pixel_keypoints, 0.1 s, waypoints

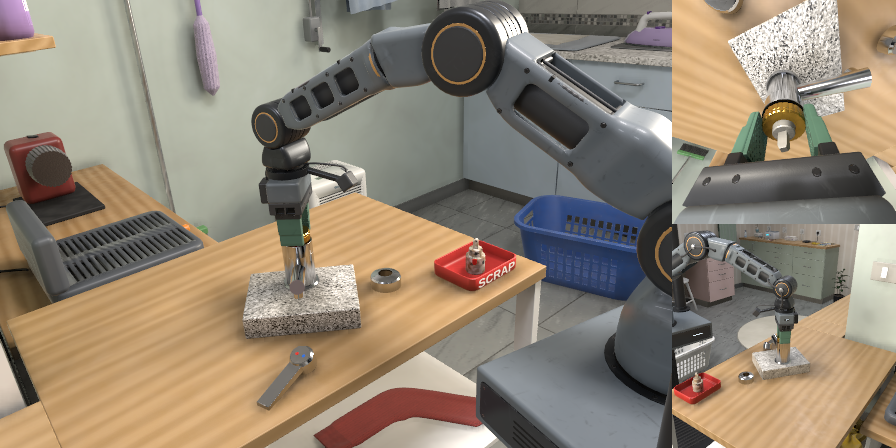R -69 12 964, 8 91 41, -14 42 -90, 47. Camera 546, -8 -91 -42

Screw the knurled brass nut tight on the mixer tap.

R450409500467499494451519508
